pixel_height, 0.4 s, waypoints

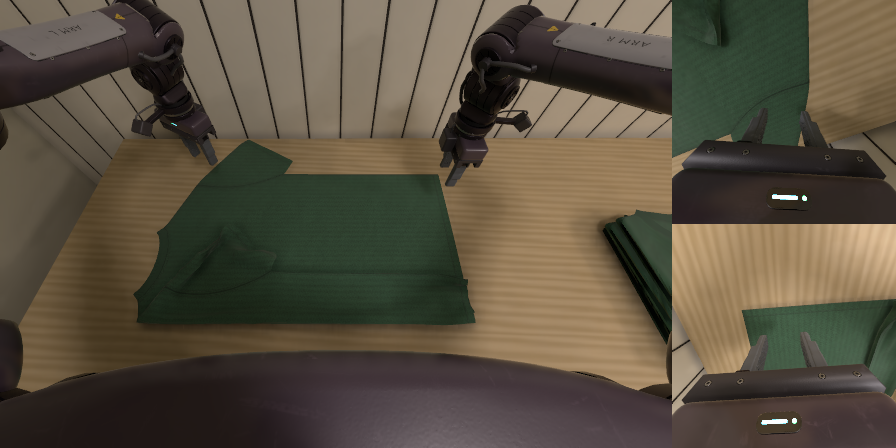R 258 489 441, 0 100 0, 1 0 -100, 47. L -318 491 496, 0 100 0, -87 0 50, 46. Base. Head 0 58. Camera 602, 0 85 52, 100 0 0

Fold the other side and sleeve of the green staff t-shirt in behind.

R448171113500500500500 L202154112500500500500 B509500500 E499500
